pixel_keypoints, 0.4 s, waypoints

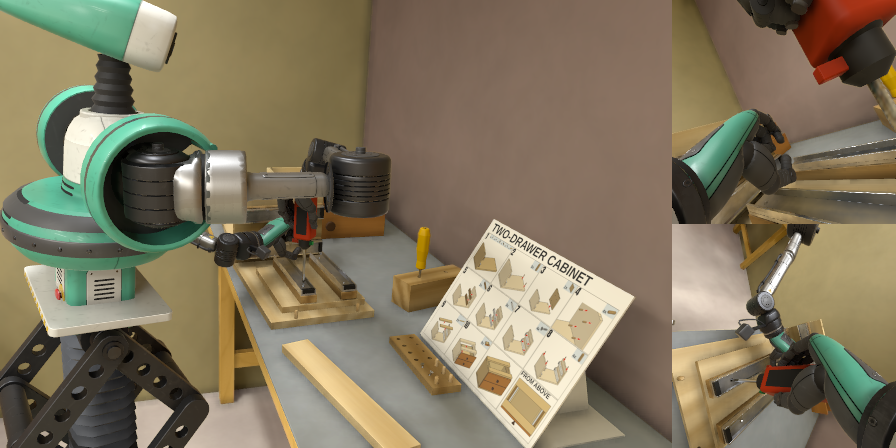R -81 -1 1442, 16 79 59, -83 -21 51, 35, tips 6 16 124, 21 65 124, 5 68 124, -11 72 121, -29 66 109. L -83 54 1618, 63 44 64, -38 89 -24, 10, tips 17 -29 106, 18 -65 108, 7 -44 74, -10 -40 66, -21 -39 60. Base. Camera 646, 5 -95 -30

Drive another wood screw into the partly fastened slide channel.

R450430504469501502456494500t506547483i499477490m500488496r499495499l502499501 L434500500464540499470520501t500501500i500500500m500500500r500500500l500500499 B500500500
